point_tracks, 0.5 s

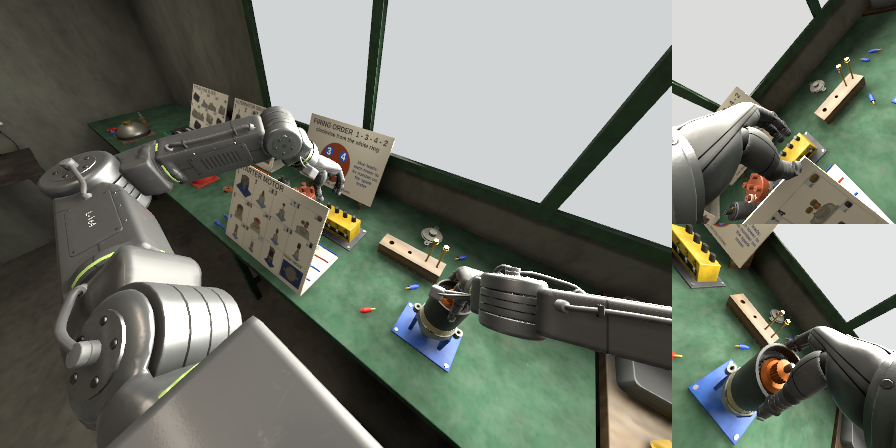R 248 155 473, 0 69 72, 41 -66 63, 81, tips 12 -7 104, 19 89 104, 5 88 106, -8 36 47, -18 35 43. L -18 -76 565, 0 71 71, -76 46 -45, 36, tips 12 -15 104, 20 -64 105, 5 -64 105, -9 -34 56, -17 -33 50. Base. Camera 661, 0 -71 -71
0: (478.8, 264.4, 0.387)
1: (450.4, 318.3, 0.442)
2: (454.1, 277.1, 0.505)
3: (0.012, -0.007, 0.104)
4: (0.019, 0.089, 0.104)
5: (0.005, 0.088, 0.106)
6: (-0.008, 0.036, 0.047)
7: (-0.018, 0.035, 0.043)
10: (326.4, 147.8, 0.480)
11: (319.0, 197.3, 0.552)
12: (336.3, 188.5, 0.578)
13: (0.012, -0.015, 0.104)
14: (0.020, -0.064, 0.105)
15: (0.005, -0.064, 0.105)
16: (-0.009, -0.034, 0.056)
17: (-0.017, -0.033, 0.050)
base: (0.000, 0.000, 0.000)

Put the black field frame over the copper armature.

0: (492.4, 247.4, 0.353)
1: (459.9, 308.3, 0.407)
2: (462.5, 265.4, 0.471)
3: (0.012, -0.009, 0.104)
4: (0.019, 0.088, 0.104)
6: (-0.008, 0.037, 0.046)
10: (326.3, 147.8, 0.480)
11: (318.9, 197.3, 0.552)
12: (336.4, 188.4, 0.577)
13: (0.012, -0.014, 0.104)
15: (0.005, -0.064, 0.106)
